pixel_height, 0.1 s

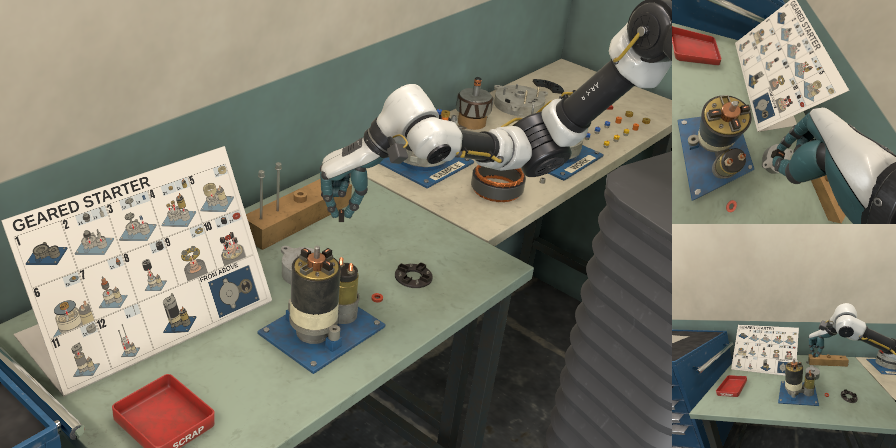R 53 900 1391, 0 100 -1, -100 0 5, 0, tips 15 35 124, 16 56 126, 7 43 68, -10 41 61, -21 40 55. Base. Camera 1107, 3 56 83, 100 -5 0

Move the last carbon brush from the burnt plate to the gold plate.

R328202238501518500499t500504499i501496499m500500501r500500500l500500500 B500500500
